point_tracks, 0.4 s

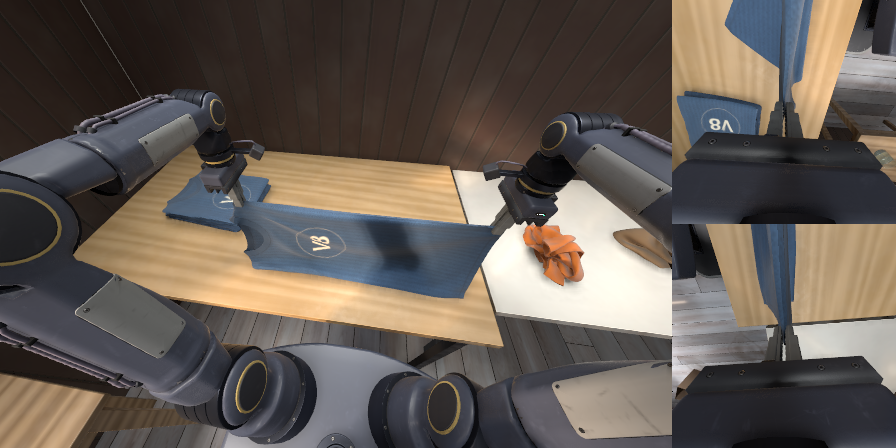R 374 9 518, 0 64 77, 14 -76 64, 4. L -248 -60 576, 1 65 76, -14 75 -64, 3. Base. Head 8 50. Camera 656, 0 -64 -77
0: (531.9, 187.0, 0.426)
1: (498.4, 230.8, 0.510)
2: (495.0, 222.7, 0.525)
10: (220.2, 159.5, 0.485)
11: (236.8, 202.9, 0.569)
12: (240.6, 196.7, 0.584)
base: (0.000, 0.000, 0.000)
head: (0.141, 0.871)

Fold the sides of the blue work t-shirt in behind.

0: (517.6, 186.6, 0.464)
1: (488.8, 227.6, 0.548)
2: (485.8, 219.7, 0.564)
10: (230.4, 160.9, 0.523)
11: (244.8, 201.0, 0.608)
12: (247.7, 196.0, 0.621)
head: (0.138, 0.871)
